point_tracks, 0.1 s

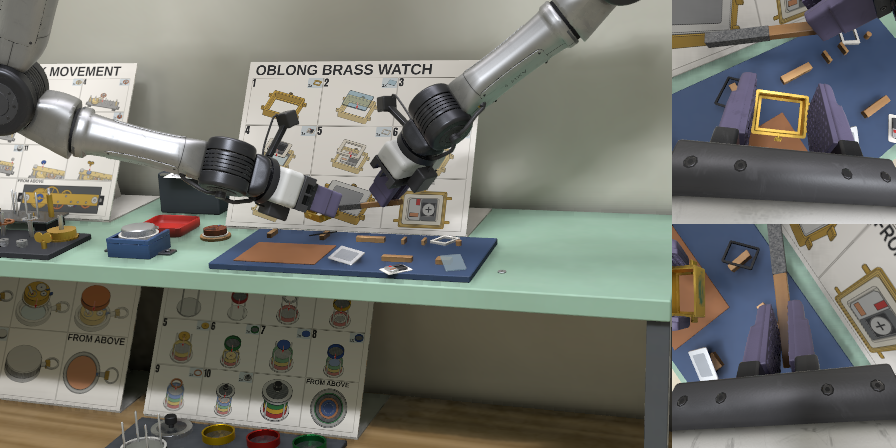R 77 -50 1738, -43 61 66, 72 -20 66, 11. L -22 -36 1712, 77 27 57, 54 19 -82, 45. Base. Camera 1331, -5 -97 -25
0: (421.8, 140.0, 1.658)
1: (377.4, 192.9, 1.728)
2: (391.3, 189.2, 1.748)
10: (256.5, 176.5, 1.643)
11: (331.8, 203.3, 1.686)
12: (309.2, 196.0, 1.739)
base: (0.000, 0.000, 0.000)

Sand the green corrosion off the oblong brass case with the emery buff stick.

0: (421.8, 139.9, 1.658)
1: (379.9, 192.1, 1.732)
2: (388.8, 189.7, 1.745)
10: (262.8, 177.6, 1.634)
11: (333.7, 201.5, 1.692)
12: (311.2, 196.1, 1.734)
